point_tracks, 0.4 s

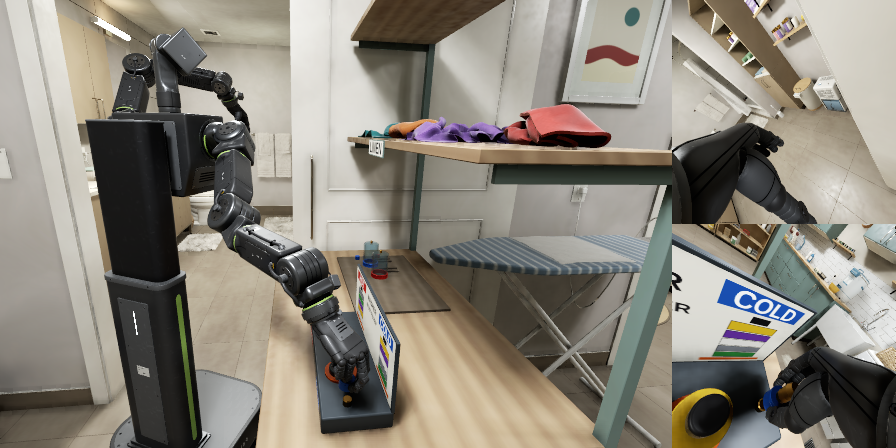R 21 265 554, -2 96 27, 77 19 -61, 20, tips 13 20 104, 20 53 106, 5 53 105, -8 36 48, -18 35 43. L -406 -400 1393, -2 96 27, -31 25 -92, 81, tips 13 10 103, 18 -89 104, 3 -90 105, -11 -90 102, -24 -88 86. Base. Camera 493, 2 -96 -27
0: (349.8, 316.0, 0.522)
1: (338.2, 372.5, 0.566)
2: (356.6, 383.7, 0.542)
3: (0.013, 0.020, 0.104)
4: (0.020, 0.053, 0.106)
5: (0.005, 0.053, 0.105)
6: (-0.008, 0.036, 0.048)
7: (-0.018, 0.035, 0.043)
10: (239.1, 100.2, 1.360)
11: (233.7, 129.8, 1.346)
12: (247.1, 130.1, 1.439)
13: (0.013, 0.010, 0.103)
14: (0.018, -0.089, 0.104)
15: (0.003, -0.090, 0.105)
16: (-0.011, -0.090, 0.102)
17: (-0.024, -0.088, 0.086)
base: (0.000, 0.000, 0.000)

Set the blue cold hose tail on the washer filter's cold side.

0: (347.3, 325.0, 0.527)
1: (342.3, 383.4, 0.565)
2: (353.9, 390.2, 0.550)
3: (0.015, 0.038, 0.099)
4: (0.018, 0.042, 0.103)
5: (0.005, 0.044, 0.102)
6: (-0.008, 0.035, 0.048)
